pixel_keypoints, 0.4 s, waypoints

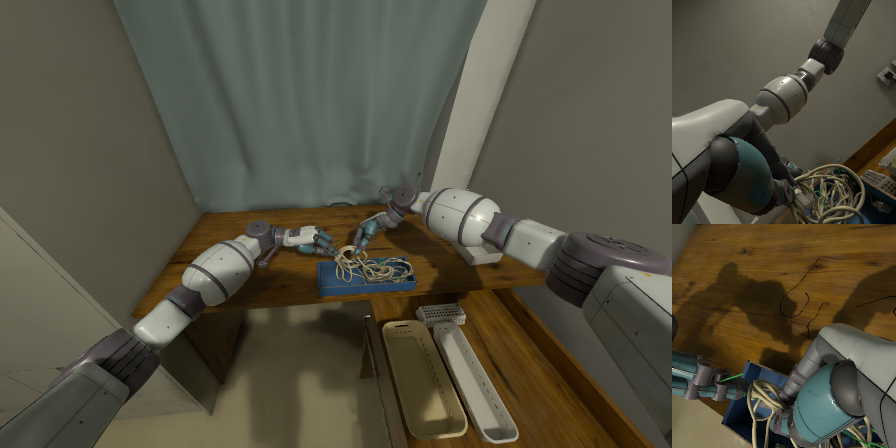R 71 94 787, -52 82 -25, -37 5 93, 0, tips 22 46 154, 27 64 155, 9 56 79. L -13 95 771, 78 46 42, -62 55 56, 0, tips 20 -51 154, 25 -64 155, 9 -56 79. Base. Head 0 36. Camera 751, 0 -81 -58

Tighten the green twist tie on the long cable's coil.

R535497500t501516494i502485494m500500500 L465518501494543496496535506t505468486i506530485m500500500 B500500500
